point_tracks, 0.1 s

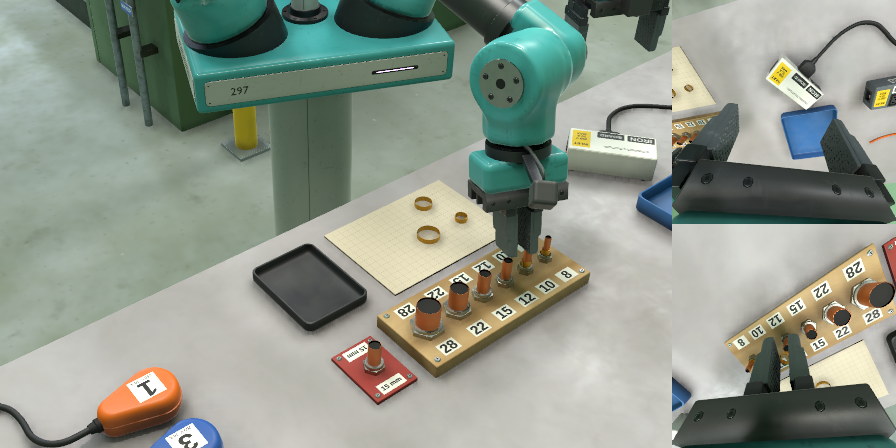R 202 17 1002, 7 91 41, -97 16 -20, 13. L 355 -236 1161, 0 78 62, 97 -16 21, 94. Camera 729, 0 -78 -62
0: (517.6, 136.5, 0.953)
1: (529.5, 236.2, 1.005)
2: (501.9, 241.0, 0.998)
10: (628.2, -49.4, 1.086)
11: (648.6, 35.4, 1.172)
12: (569.2, 46.1, 1.149)

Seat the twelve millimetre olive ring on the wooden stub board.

0: (516.4, 139.3, 0.955)
1: (523.0, 239.5, 1.006)
2: (506.1, 242.5, 1.002)
10: (628.1, -49.4, 1.086)
11: (648.5, 35.4, 1.172)
12: (569.1, 46.1, 1.149)
